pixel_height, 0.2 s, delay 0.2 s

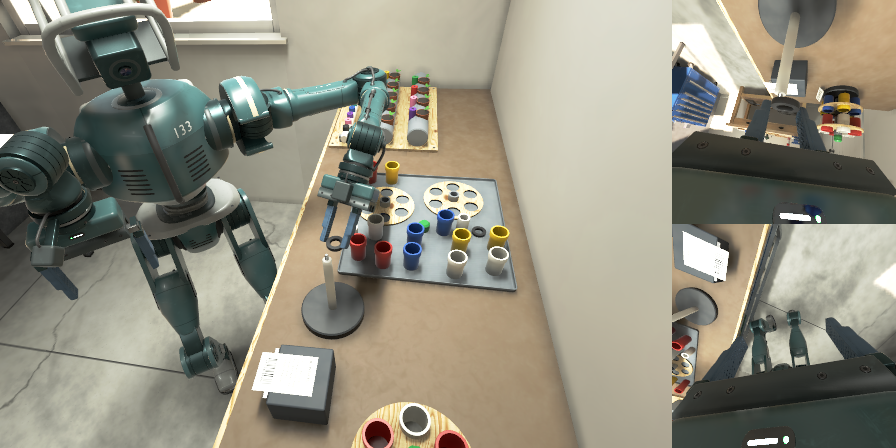R -378 443 375, 0 100 0, -89 0 -46, 110. L -37 550 534, -33 71 -62, 88 1 -47, 36. Base. Camera 777, -4 69 72, 100 6 0

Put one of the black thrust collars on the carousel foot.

R112274333 L325251209500500500489 B500500500
